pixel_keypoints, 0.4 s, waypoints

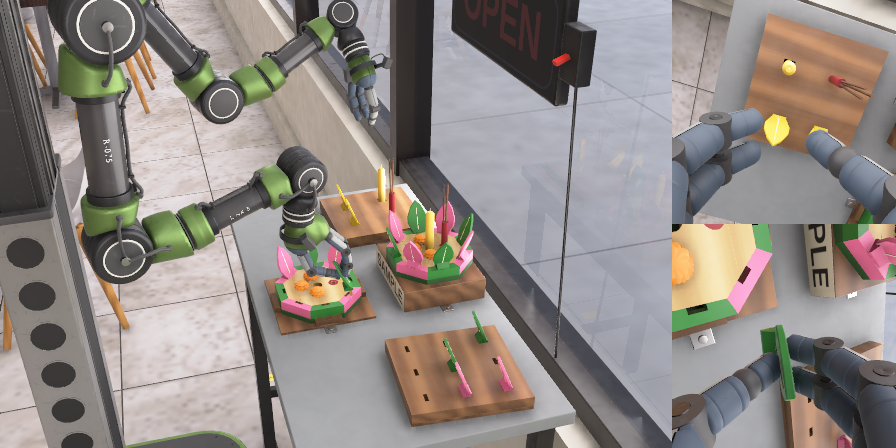R 6 90 1544, 56 64 53, 81 -57 -15, 0, tips 0 -9 145, 12 9 147, -12 8 147. L 72 -256 1885, 13 82 55, 44 45 -77, 28, tips 0 23 146, 12 -22 147, -12 -22 147. Base. Camera 986, -4 -87 -50

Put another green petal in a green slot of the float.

R415490539443554538451547539t500510495i500492497m500492496 L524269500535345498523332501t500500500i500500499m500500499 B500500500
